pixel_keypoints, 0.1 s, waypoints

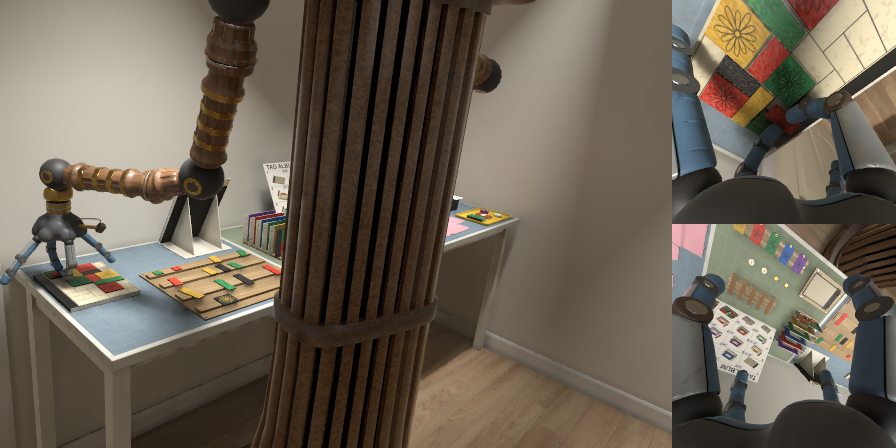R 51 -320 1811, -11 95 29, -82 8 -56, 195, tips 0 -110 179, 109 0 179, 0 109 179, -109 0 179. L -763 136 1435, -11 95 29, 74 28 -62, 18, tips 0 17 163, 139 0 163, 0 -20 164, -139 0 163. Base. Camera 1470, 11 -95 -29

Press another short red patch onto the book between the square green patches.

R518311500537364500488362500 L225511501229574504225569497t500498499m500502498r500500500 B500499500
